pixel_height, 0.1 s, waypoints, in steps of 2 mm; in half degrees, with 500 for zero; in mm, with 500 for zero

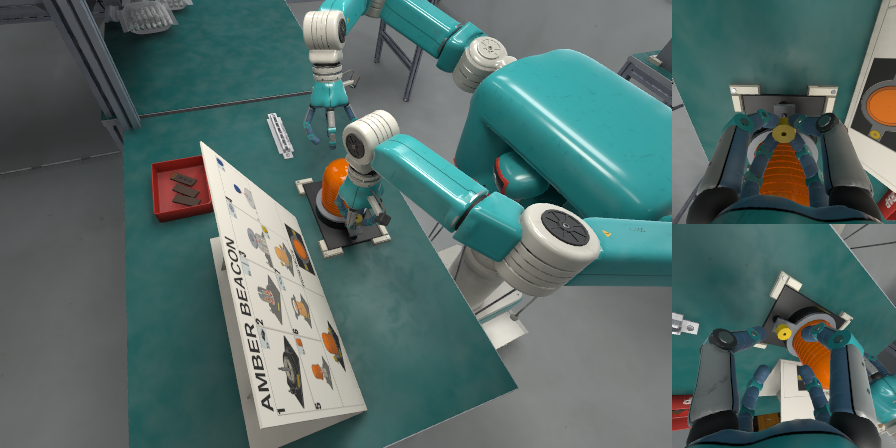R 28 521 621, 12 94 -33, 5 -34 -94, 55, tips 0 -34 123, 34 0 123, 0 35 123, -33 0 123. L 84 572 434, 1 100 0, -41 0 -91, 19, tips 0 16 122, 17 0 122, 0 -16 123, -16 0 123. Camera 1398, 6 81 59, 100 -7 0

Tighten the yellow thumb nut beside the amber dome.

R337087487507460516505t500497500i502500500m500502500r497500500 L356217413500500500486t500493497i494502498m502509496r507502497
